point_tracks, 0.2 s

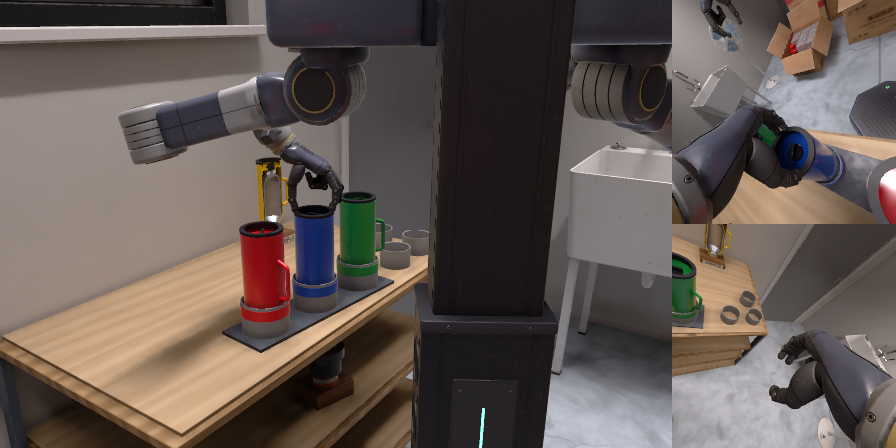R 403 -163 1293, 1 95 31, -22 -30 93, 43, tips 15 17 124, 24 76 125, 6 76 125, -10 40 66, -22 39 59. L -47 -41 1299, 3 95 32, -100 6 -7, 65, tips 15 -6 124, 24 -86 125, 6 -86 124, -10 -40 66, -22 -39 60. Base. Camera 615, -1 -95 -31
0: (528.3, 89.5, 1.255)
1: (531.2, 149.4, 1.263)
2: (516.1, 143.9, 1.322)
3: (0.015, 0.017, 0.124)
4: (0.024, 0.076, 0.125)
5: (0.006, 0.076, 0.125)
6: (-0.010, 0.040, 0.066)
7: (-0.022, 0.039, 0.059)
10: (310.8, 148.9, 1.261)
11: (293.5, 205.1, 1.296)
12: (333.1, 202.9, 1.302)
13: (0.015, -0.006, 0.124)
14: (0.024, -0.086, 0.125)
15: (0.006, -0.086, 0.124)
16: (-0.010, -0.040, 0.066)
17: (-0.022, -0.039, 0.060)
base: (0.000, 0.000, 0.000)

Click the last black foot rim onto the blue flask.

0: (527.9, 89.8, 1.257)
1: (530.9, 149.6, 1.265)
2: (515.8, 144.2, 1.324)
3: (0.015, 0.018, 0.124)
5: (0.006, 0.075, 0.125)
6: (-0.010, 0.040, 0.065)
7: (-0.021, 0.039, 0.060)
10: (311.4, 160.3, 1.269)
11: (293.1, 215.6, 1.303)
12: (332.3, 214.2, 1.309)
13: (0.015, -0.007, 0.124)
14: (0.024, -0.087, 0.125)
15: (0.007, -0.087, 0.125)
17: (-0.021, -0.039, 0.060)
